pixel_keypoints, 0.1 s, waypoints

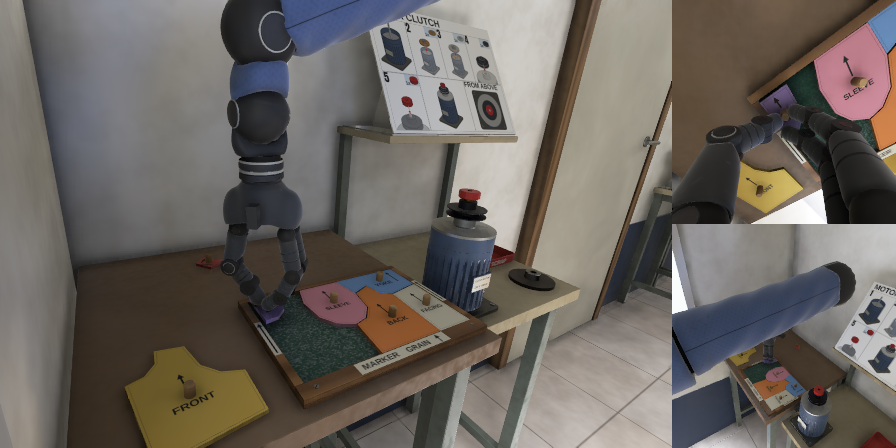R -106 106 563, -3 94 33, 99 6 -10, 1, tips 0 -13 177, 15 14 179, -15 7 176. Camera 337, 6 -94 -32

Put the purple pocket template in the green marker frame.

R427493501424603501435605502t500505498i500491496m500500500
